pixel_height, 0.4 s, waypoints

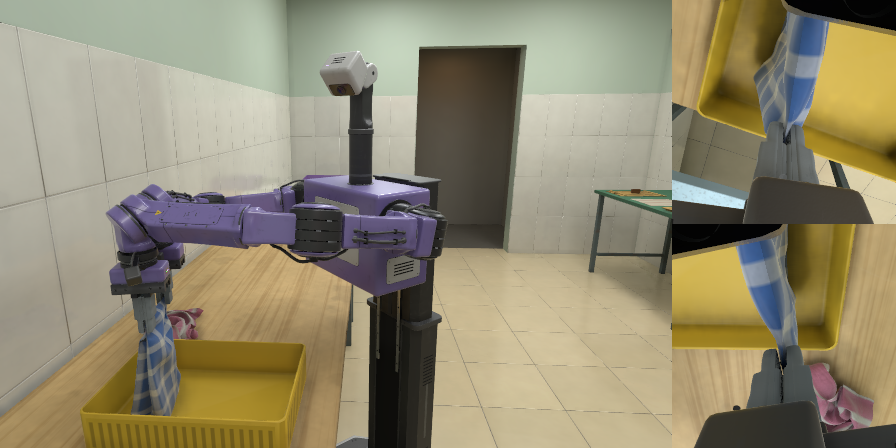R -387 388 898, 1 100 0, -99 1 -13, 6. L -370 388 767, 0 100 0, 99 0 13, 4. Base. Camera 616, 0 24 97, 100 1 0

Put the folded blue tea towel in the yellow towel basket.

R163301220499496500499 L148328220499496500501 B500500500
